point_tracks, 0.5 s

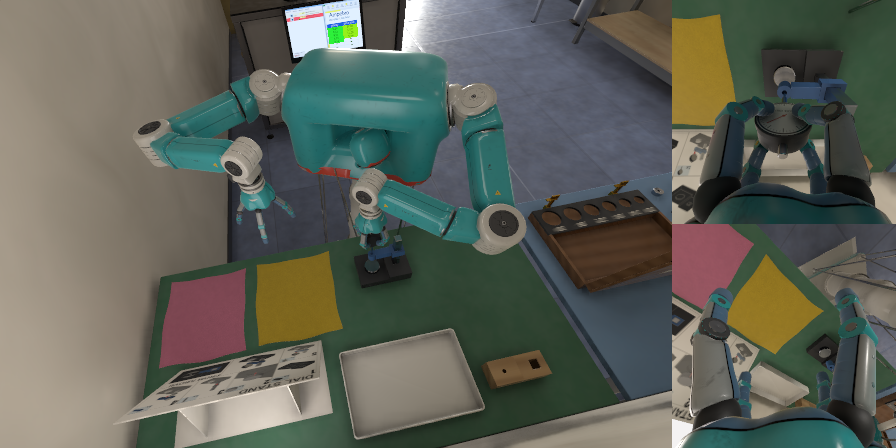R -190 -18 859, 7 59 81, 99 -13 1, 126, tips 0 -73 123, 72 0 123, 0 72 123, -72 0 123. L 103 43 917, 10 60 79, 54 -70 46, 29, tips 0 21 122, 23 0 122, 0 -21 123, -22 0 122. Base. Camera 980, -7 -58 -81
0: (252.9, 186.3, 0.763)
1: (238.4, 219.8, 0.859)
2: (291.9, 213.0, 0.860)
3: (0.000, -0.073, 0.123)
4: (0.072, 0.000, 0.123)
5: (0.000, 0.072, 0.123)
6: (-0.072, 0.000, 0.123)
10: (369.9, 211.7, 0.822)
11: (374.5, 231.9, 0.929)
12: (366.3, 244.0, 0.906)
13: (0.000, 0.021, 0.122)
14: (0.023, 0.000, 0.122)
15: (0.000, -0.021, 0.123)
16: (-0.022, 0.000, 0.122)
base: (0.000, 0.000, 0.000)

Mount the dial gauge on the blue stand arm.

0: (252.9, 186.2, 0.763)
1: (238.4, 219.8, 0.859)
2: (291.9, 212.9, 0.860)
10: (369.7, 213.0, 0.829)
11: (373.1, 235.0, 0.931)
12: (367.4, 243.3, 0.915)
13: (0.000, -0.009, 0.102)
14: (-0.019, -0.001, 0.087)
15: (0.001, 0.022, 0.084)
16: (0.020, -0.001, 0.087)
